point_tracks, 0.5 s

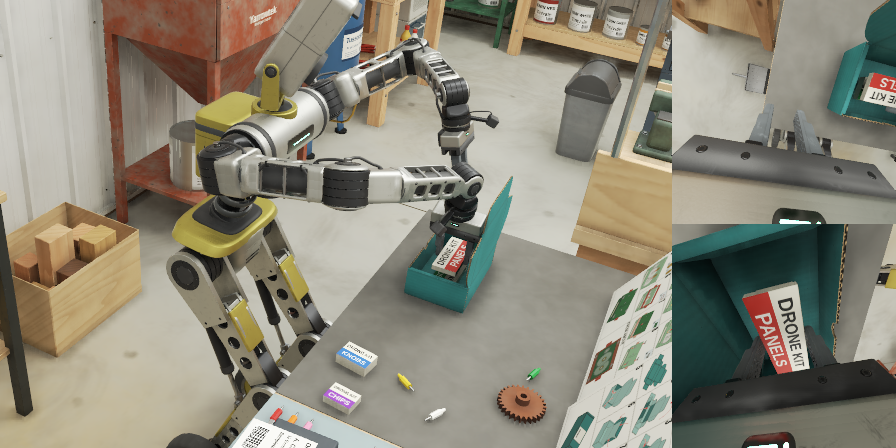R 261 66 1749, -1 75 66, -90 -30 32, 54. L 304 -120 1914, 14 89 42, -44 44 -78, 29. Base. Camera 1020, 9 -85 -53
0: (458.5, 212.1, 1.670)
1: (468.1, 258.1, 1.737)
2: (436.6, 247.6, 1.761)
10: (455.9, 127.3, 1.863)
11: (456.5, 177.9, 1.894)
12: (463.0, 169.9, 1.933)
base: (0.000, 0.000, 0.000)

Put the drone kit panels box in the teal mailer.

0: (455.7, 224.9, 1.684)
1: (463.4, 269.3, 1.754)
2: (436.4, 260.2, 1.775)
10: (455.9, 127.3, 1.862)
11: (456.5, 177.9, 1.894)
12: (462.9, 169.9, 1.932)
